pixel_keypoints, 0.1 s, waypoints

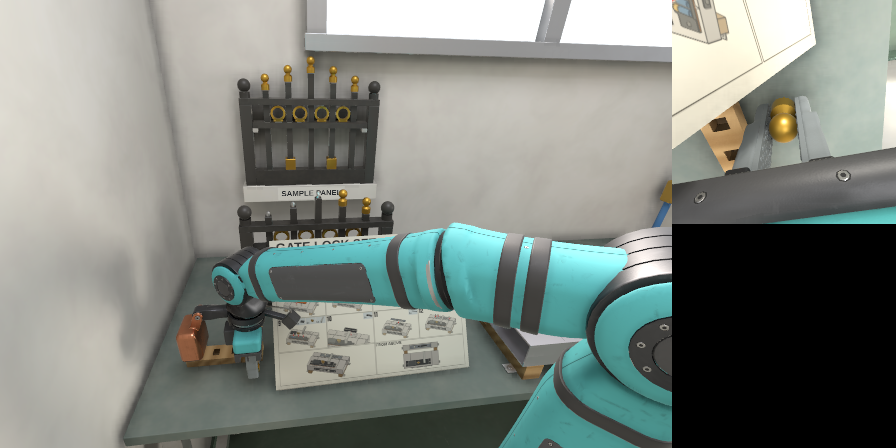R -169 291 706, -2 90 44, 15 44 -89, 21. Base. Camera 615, 3 -90 -44

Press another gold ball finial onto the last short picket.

R412640496418701484417713510
